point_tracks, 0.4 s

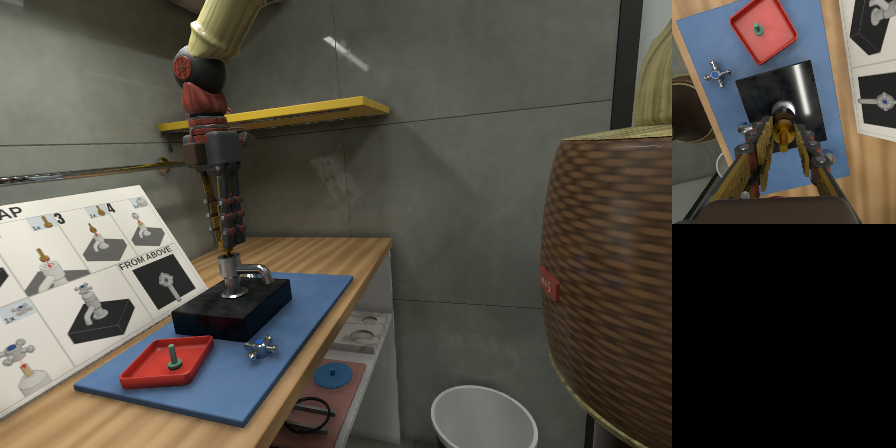R -203 18 631, 8 97 21, -85 -5 53, 28. Base. Camera 1131, -9 -97 -21
0: (214.1, 166.7, 0.605)
1: (233.5, 233.6, 0.619)
2: (215.6, 232.0, 0.644)
base: (0.000, 0.000, 0.000)

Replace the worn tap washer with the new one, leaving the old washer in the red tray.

0: (215.0, 172.7, 0.608)
1: (232.8, 239.1, 0.623)
2: (217.7, 237.6, 0.644)
